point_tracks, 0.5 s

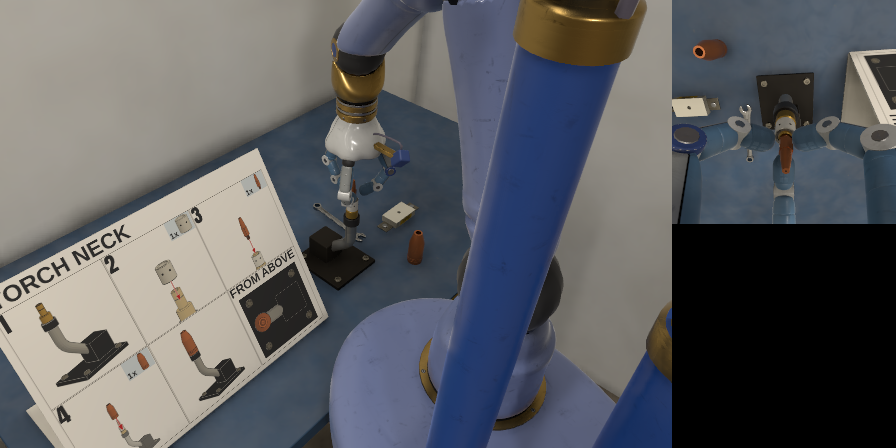R 28 -46 977, -1 76 65, -97 15 -19, 17, tips 0 -17 132, 14 8 132, -14 8 133. Base. Camera 1619, 2 -76 -65
0: (354.9, 129.9, 0.899)
1: (363.6, 192.5, 0.981)
2: (341.3, 195.7, 0.974)
3: (0.000, -0.017, 0.132)
4: (0.014, 0.008, 0.132)
5: (-0.014, 0.008, 0.133)
base: (0.000, 0.000, 0.000)

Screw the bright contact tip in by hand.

0: (353.9, 131.3, 0.899)
1: (354.3, 188.5, 0.991)
2: (349.4, 202.3, 0.964)
3: (0.000, -0.017, 0.133)
4: (0.014, 0.009, 0.132)
5: (-0.015, 0.008, 0.132)
